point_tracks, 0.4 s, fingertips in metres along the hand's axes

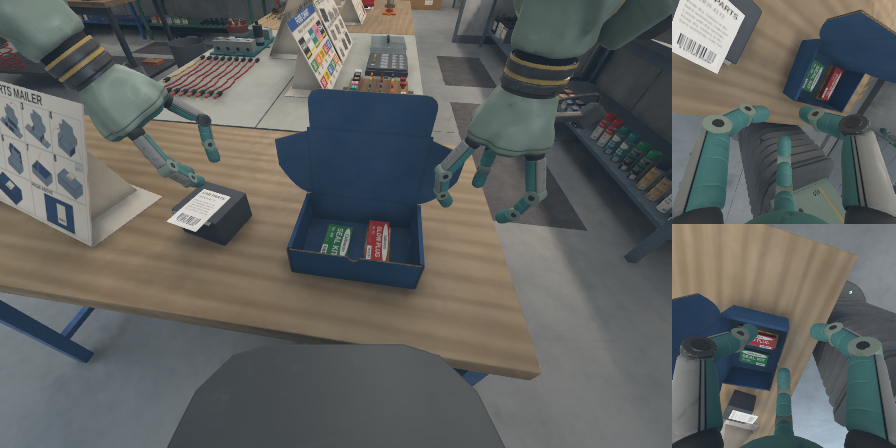R 201 -40 398, 0 69 72, -42 66 -62, 68, tips 0 -42 146, 37 21 147, -37 21 146. L -212 -86 425, 42 56 72, 64 -74 20, 40, tips 0 28 147, 24 -14 146, -24 -14 146. Base. Head 0 46. Camera 489, 0 -69 -72
0: (514.9, 113.7, 0.311)
1: (478.7, 178.2, 0.425)
2: (472.2, 215.1, 0.370)
3 thumb: (0.000, -0.042, 0.146)
4 index: (0.037, 0.021, 0.147)
5 middle: (-0.037, 0.021, 0.146)
10: (119.5, 97.9, 0.339)
11: (210.5, 153.4, 0.430)
12: (181.6, 180.8, 0.419)
13 thumb: (0.000, 0.028, 0.147)
14 index: (0.024, -0.014, 0.146)
15 middle: (-0.024, -0.014, 0.146)
base: (0.000, 0.000, 0.000)
head: (0.001, 0.803)

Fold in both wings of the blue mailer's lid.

0: (515.2, 113.8, 0.310)
1: (478.8, 178.4, 0.425)
2: (472.4, 215.2, 0.370)
4 index: (0.036, 0.021, 0.147)
5 middle: (-0.037, 0.021, 0.147)
10: (119.0, 97.9, 0.338)
11: (210.4, 153.3, 0.430)
12: (181.3, 180.9, 0.418)
13 thumb: (0.000, 0.028, 0.146)
base: (0.017, 0.025, -0.145)
